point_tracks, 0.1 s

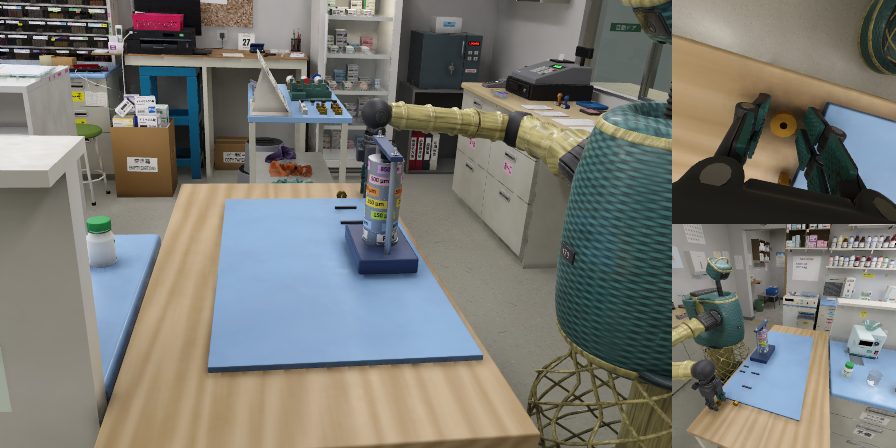R 103 -99 1769, -5 93 37, 12 38 -92, 43. Base. Camera 581, 4 -93 -37
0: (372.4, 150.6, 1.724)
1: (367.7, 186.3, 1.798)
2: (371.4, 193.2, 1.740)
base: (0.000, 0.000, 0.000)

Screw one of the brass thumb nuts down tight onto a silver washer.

0: (372.5, 150.6, 1.724)
1: (368.5, 187.6, 1.786)
2: (370.8, 191.9, 1.751)
